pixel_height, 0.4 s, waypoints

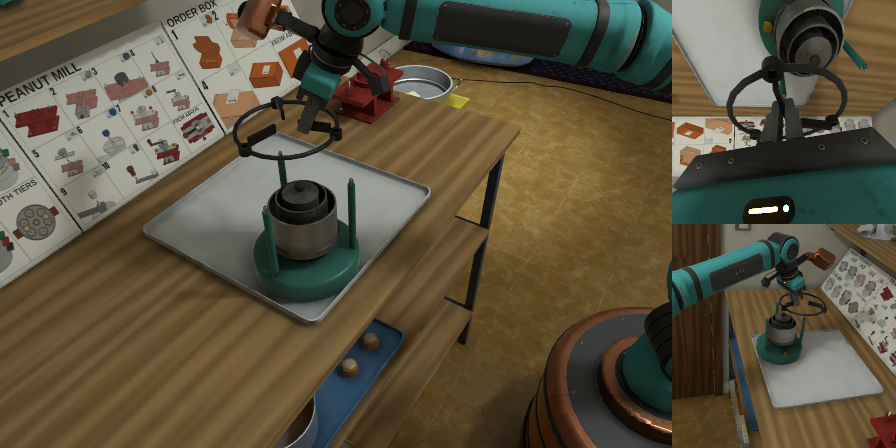R -66 478 784, -37 92 10, -26 0 -96, 6. Camera 751, -2 67 75, 100 4 0

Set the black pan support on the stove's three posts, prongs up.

R318157246499479500494
